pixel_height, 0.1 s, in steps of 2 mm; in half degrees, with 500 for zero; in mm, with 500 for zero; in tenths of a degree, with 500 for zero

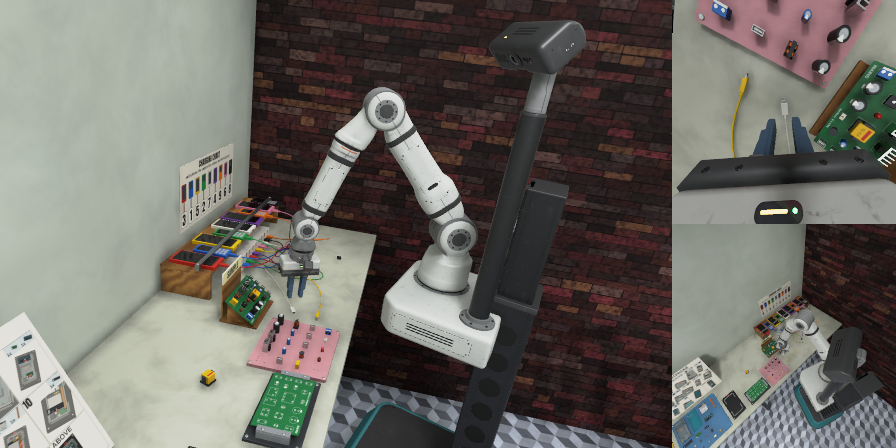R -42 688 1147, -5 100 4, -93 -3 -36, 22. Base. Camera 1549, 4 37 93, 99 -12 0

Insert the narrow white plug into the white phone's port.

R293299419500502505498
